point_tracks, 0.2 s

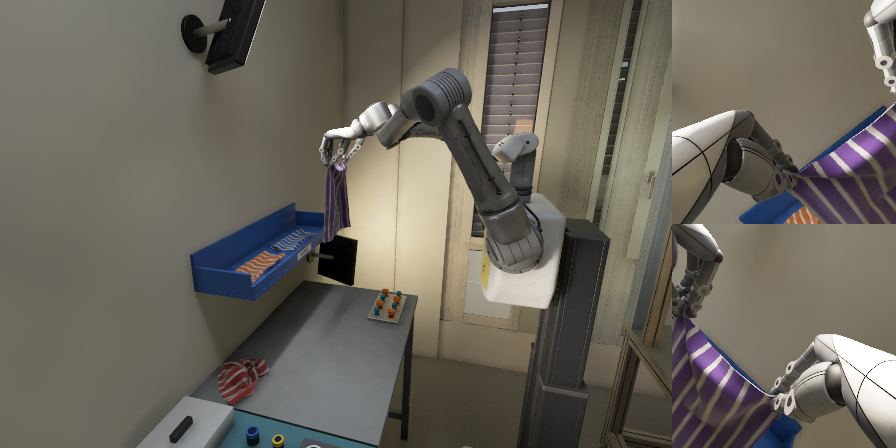R 41 -266 1464, -37 89 28, -93 -37 -4, 0, tips 18 46 135, 26 57 136, 5 50 135, -11 52 131. L -20 -215 1287, -34 85 40, 85 46 -26, 0, tips 18 -45 134, 25 -56 136, 7 -52 136, -11 -51 132. Base. Camera 831, -1 -96 -28
0: (357.2, 125.9, 1.431)
1: (347.8, 156.2, 1.465)
2: (343.1, 154.3, 1.464)
3: (0.018, 0.046, 0.135)
4: (0.026, 0.057, 0.136)
5: (0.005, 0.050, 0.135)
6: (-0.011, 0.052, 0.131)
10: (341.0, 127.6, 1.239)
11: (331.5, 162.0, 1.285)
12: (326.6, 159.6, 1.290)
13: (0.018, -0.045, 0.134)
14: (0.025, -0.056, 0.136)
15: (0.007, -0.052, 0.136)
16: (-0.011, -0.051, 0.132)
base: (0.000, 0.000, 0.000)

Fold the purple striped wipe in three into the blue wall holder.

0: (357.1, 126.0, 1.429)
1: (347.8, 156.3, 1.463)
2: (343.1, 154.4, 1.462)
3: (0.020, 0.069, 0.125)
4: (0.022, 0.042, 0.130)
5: (0.006, 0.045, 0.132)
10: (340.9, 127.6, 1.239)
11: (331.5, 162.0, 1.285)
12: (326.6, 159.6, 1.290)
13: (0.020, -0.067, 0.125)
14: (0.021, -0.040, 0.130)
15: (0.006, -0.045, 0.132)
